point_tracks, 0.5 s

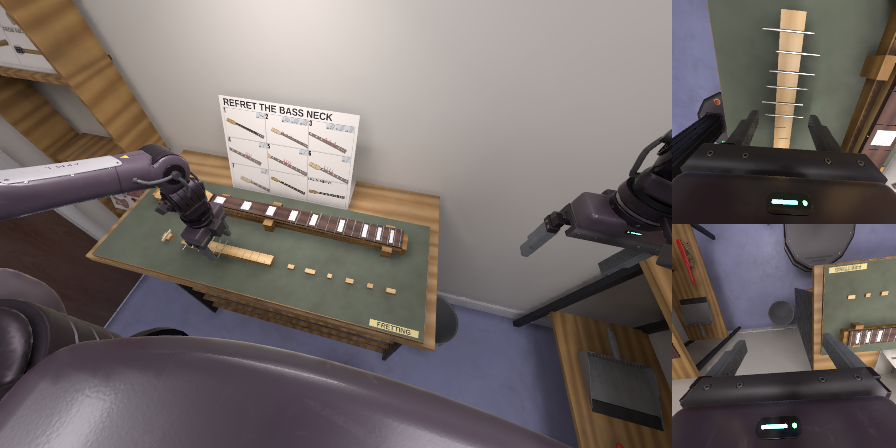R 380 54 422, 0 58 81, -96 -22 16, 110. L -327 57 720, 0 57 82, 26 -79 56, 72. Base. Head 16 54. Camera 680, 0 -58 -82
0: (636.1, 210.6, 0.324)
1: (611.1, 265.6, 0.412)
2: (523.6, 246.7, 0.432)
10: (200.0, 217.9, 0.622)
11: (226.3, 230.1, 0.746)
12: (209.6, 257.4, 0.695)
base: (0.000, 0.000, 0.000)
head: (0.272, 0.950)

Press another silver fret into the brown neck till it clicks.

0: (636.2, 210.7, 0.324)
1: (611.0, 265.7, 0.412)
2: (523.7, 246.7, 0.432)
10: (203.1, 221.4, 0.632)
11: (228.5, 232.8, 0.756)
12: (212.2, 259.9, 0.705)
